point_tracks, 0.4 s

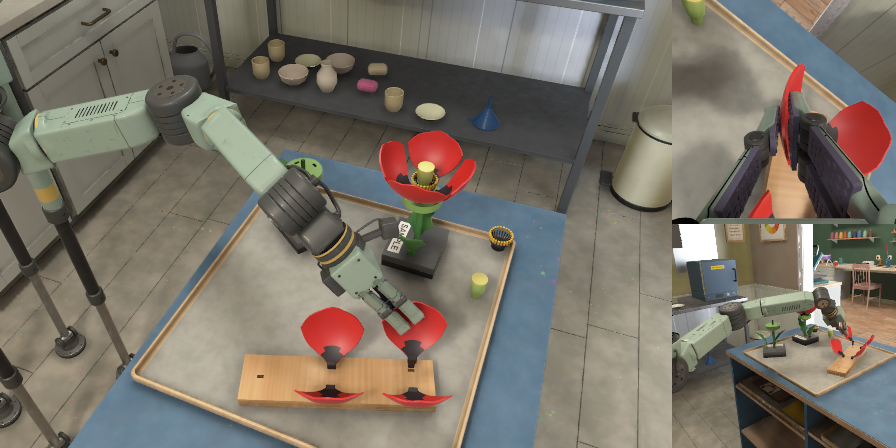R 100 134 877, 64 66 38, 14 39 -91, 7. Base. Camera 816, 0 -72 -70
0: (351.6, 261.8, 0.831)
1: (400.7, 308.7, 0.890)
2: (405.3, 318.6, 0.865)
base: (0.000, 0.000, 0.000)

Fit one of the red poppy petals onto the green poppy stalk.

0: (319.7, 205.0, 0.856)
1: (368.6, 261.5, 0.902)
2: (369.3, 269.4, 0.876)
